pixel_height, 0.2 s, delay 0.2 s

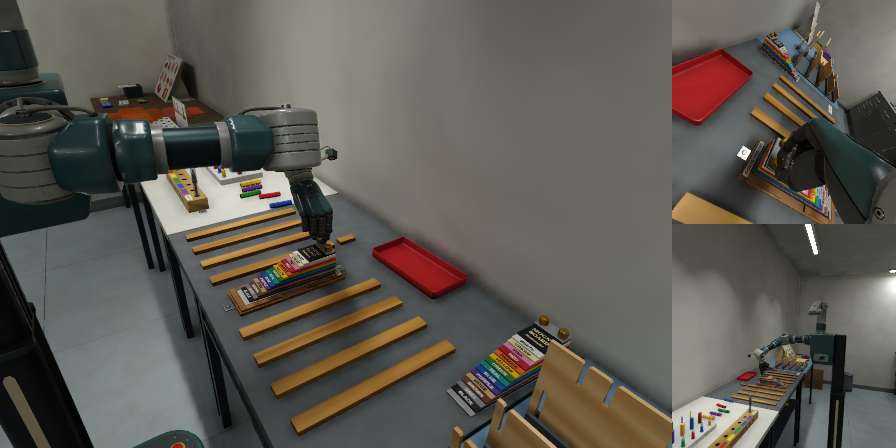R -39 500 861, 0 100 -1, 52 -1 -85, 3, tips 11 34 125, 18 60 125, 7 45 74, -10 40 66, -21 39 60. Base. Camera 598, 0 47 88, 100 0 0

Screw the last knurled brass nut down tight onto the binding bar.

R319236098500500500503t506497500i497504500m500500500r500500500l500500500 B500500500
